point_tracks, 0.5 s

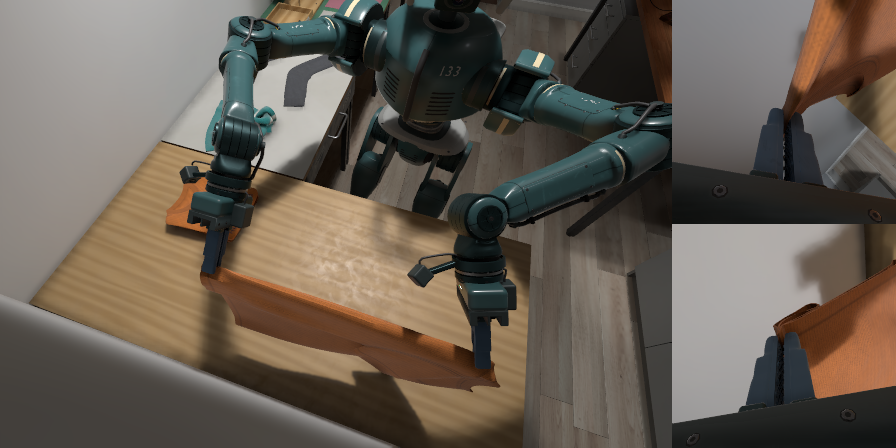R -206 67 555, -25 95 17, 19 -12 97, 3. L 213 194 489, 9 99 13, 20 -15 97, 4. Base. Camera 1673, 1 -50 -87
0: (225.1, 193.6, 0.535)
1: (207.0, 265.3, 0.544)
2: (214.8, 261.9, 0.566)
10: (477.6, 276.7, 0.473)
11: (478.7, 351.7, 0.500)
12: (482.4, 360.4, 0.477)
base: (0.000, 0.000, 0.000)

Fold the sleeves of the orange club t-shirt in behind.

0: (237.2, 192.1, 0.573)
1: (221.3, 258.6, 0.586)
2: (227.1, 255.9, 0.605)
10: (471.6, 268.6, 0.510)
11: (473.3, 337.8, 0.540)
12: (476.2, 345.5, 0.517)
